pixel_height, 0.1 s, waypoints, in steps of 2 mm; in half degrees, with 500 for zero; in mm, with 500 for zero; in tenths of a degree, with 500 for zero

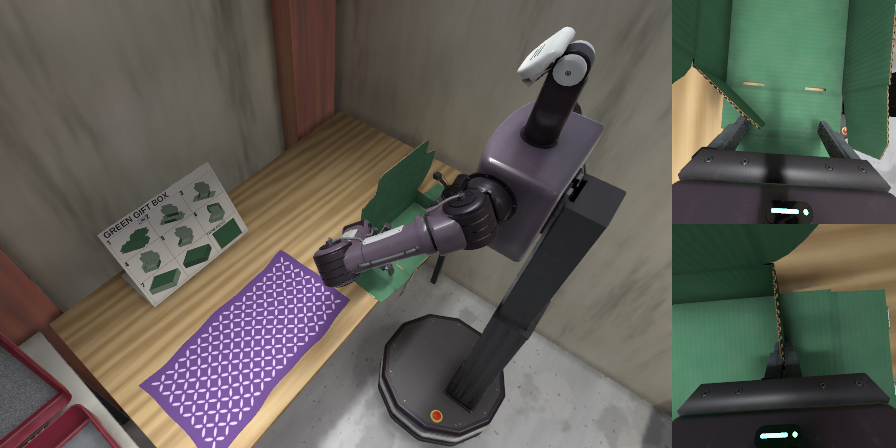R 395 1275 1130, -29 92 27, 68 0 73, 3. L 165 1248 860, 26 93 27, 72 0 -69, 100. Base. Camera 2073, 1 77 64, 100 -1 0

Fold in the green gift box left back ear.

R431211394500500501502 L384261413495501504499 B500501500
